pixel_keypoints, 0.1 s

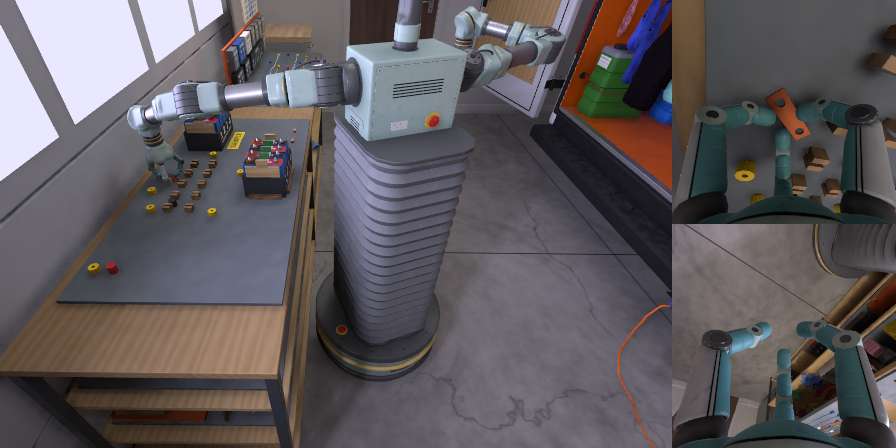R 472 -544 1442, -1 77 64, -100 0 -2, 34, tips 0 -25 146, 22 12 147, -22 12 147. L -606 -165 1315, 4 73 68, 66 -53 54, 23, tips 0 23 133, 14 -10 131, -15 -10 131. Base. Camera 729, 1 -77 -64

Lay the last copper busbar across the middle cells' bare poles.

R622249500623297500608296500t500500500i500501500m499500500 L321387497338426494330433500t500496497i499502498m501503499 B500500500
